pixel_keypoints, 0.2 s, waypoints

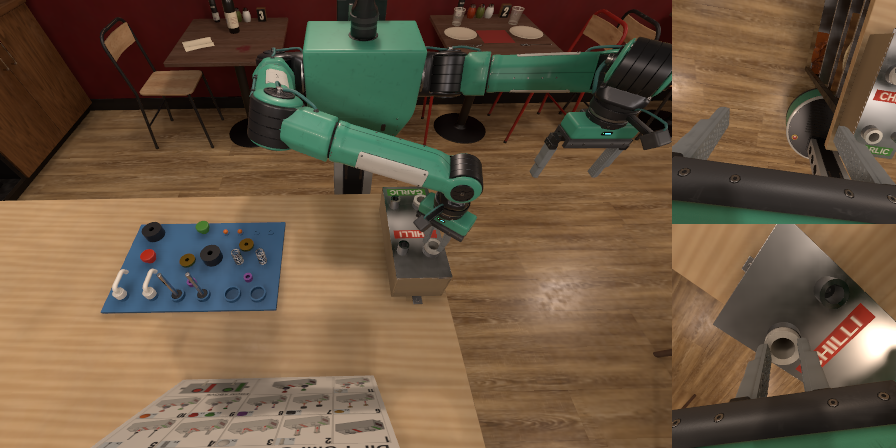R 236 43 750, 0 62 79, -76 -51 40, 28. L 471 -110 642, 1 62 79, -100 0 1, 110. Base. Camera 758, -1 -62 -79

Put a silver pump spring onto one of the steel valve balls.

R611470485605527488589513485 L766342500695419500759418500 B500500500
